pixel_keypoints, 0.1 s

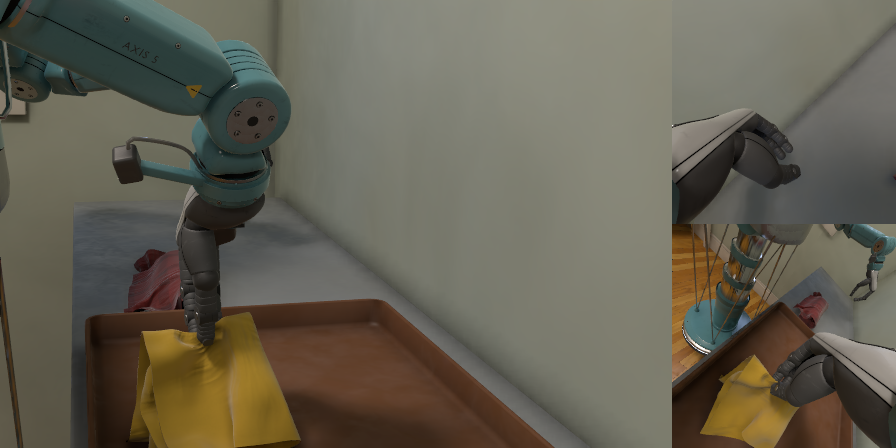R -117 92 766, 1 100 5, -28 -5 96, 0, tips 15 38 124, 21 53 125, 4 54 125. L -155 -70 1419, -3 98 21, -97 3 -25, 20, tips 15 -29 124, 21 -64 126, 4 -64 126. Base. Camera 353, 3 -98 -21

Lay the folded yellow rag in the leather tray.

R360482547365677541362673540t502518493i499488495m500495498 L406326500392435500418435500t500500500i500500500m500500500
